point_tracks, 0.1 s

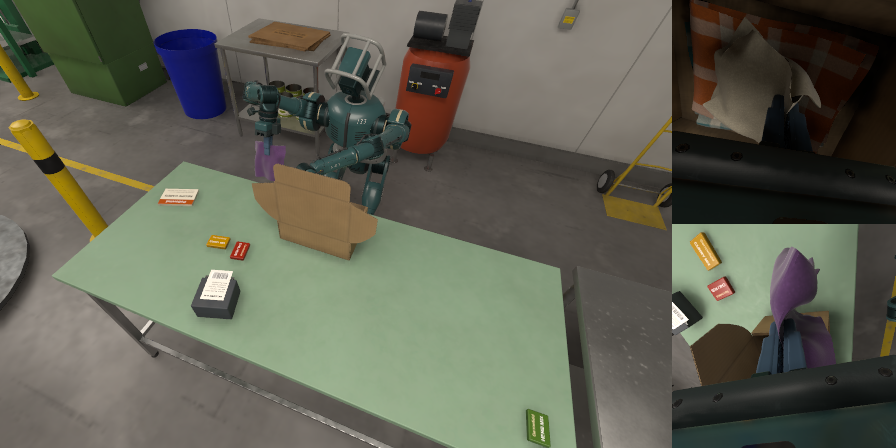R -261 -279 1275, -11 84 53, 33 -47 82, 3. L -88 -25 1324, 10 75 65, -93 -17 34, 3. Base. Camera 1857, 2 -68 -74
0: (267.2, 119.0, 1.212)
1: (265.6, 151.3, 1.266)
2: (268.6, 149.6, 1.285)
10: (308.4, 192.2, 1.247)
11: (310.3, 216.2, 1.328)
12: (315.6, 217.2, 1.321)
base: (0.000, 0.000, 0.000)

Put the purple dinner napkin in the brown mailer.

0: (267.2, 119.0, 1.212)
1: (265.8, 151.2, 1.267)
2: (268.4, 149.7, 1.284)
10: (305.7, 193.3, 1.257)
11: (307.8, 217.2, 1.339)
12: (313.3, 218.2, 1.330)
